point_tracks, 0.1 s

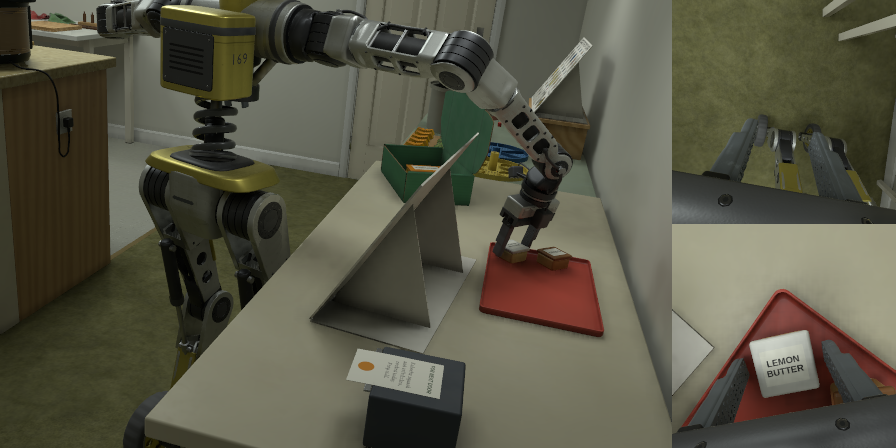R 369 48 1416, -23 82 53, 83 -12 54, 72. L -276 -336 1877, 8 93 37, 84 14 -52, 50. Base. Camera 542, 10 -93 -36
0: (533.4, 197.9, 1.353)
1: (496.1, 249.0, 1.391)
2: (526.3, 243.1, 1.441)
10: (229.4, 57.8, 1.833)
11: (245.1, 102.3, 1.859)
12: (225.7, 101.2, 1.896)
base: (0.000, 0.000, 0.000)

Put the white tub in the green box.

0: (533.4, 197.2, 1.354)
1: (500.8, 247.4, 1.399)
2: (521.8, 243.3, 1.434)
10: (229.5, 57.7, 1.833)
11: (245.2, 102.3, 1.859)
12: (225.8, 101.2, 1.896)
